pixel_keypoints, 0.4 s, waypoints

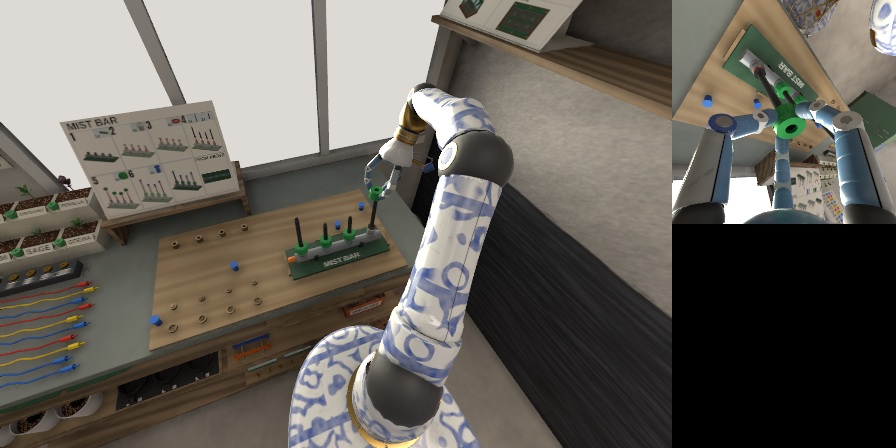R 125 -98 760, -34 79 52, -75 11 -65, 31, tips 0 -17 144, 24 10 146, -25 12 146. Base. Camera 1514, 0 -66 -75

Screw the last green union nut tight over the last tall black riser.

R555432598543482583534482598t500505498i481497492m519494493
